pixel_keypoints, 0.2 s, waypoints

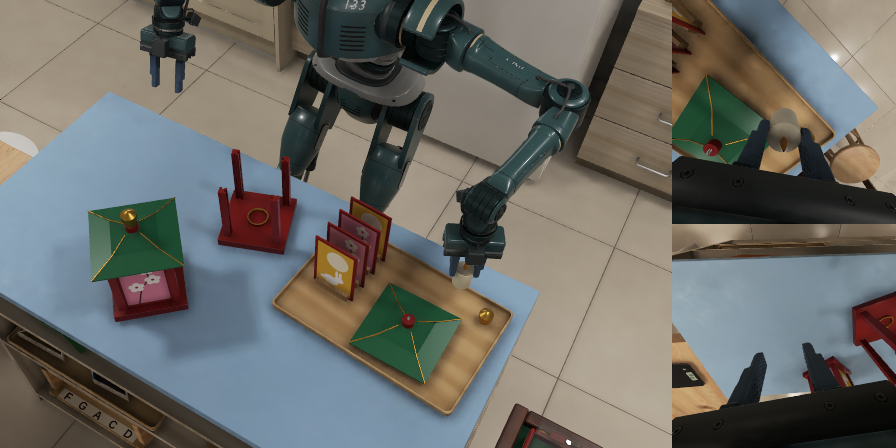R -380 -315 1684, -14 83 54, 95 27 -17, 46. L 259 92 1508, -4 62 78, 100 6 1, 37. Base. Camera 1355, 3 -61 -79

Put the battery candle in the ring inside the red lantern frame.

R333213500 L609449462605509465595510464 B500500501
